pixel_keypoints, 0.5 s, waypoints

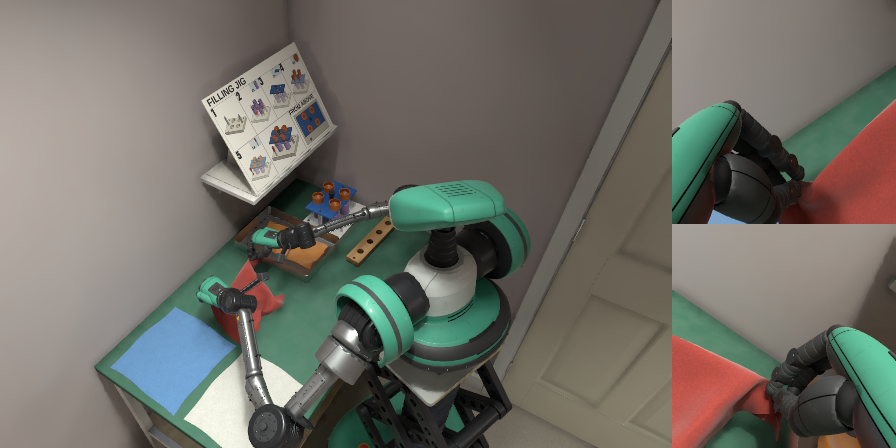R -255 104 1562, -37 61 70, -83 -55 4, 0, tips 16 49 120, 24 53 125, 5 53 124, -10 43 56, -22 42 51. L -351 213 1448, -22 45 87, 74 66 -16, 0, tips 14 -33 123, 23 -44 124, 4 -43 120, -10 -43 56, -22 -42 51. Base. Camera 1273, 1 -71 -70

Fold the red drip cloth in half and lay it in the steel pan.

R422521528412552527405544525t502516491i497489495m500490494r500500500l500500501 L374593529372609530367602528t503477490i495511495m501503498r500500500l501501500 B500500500
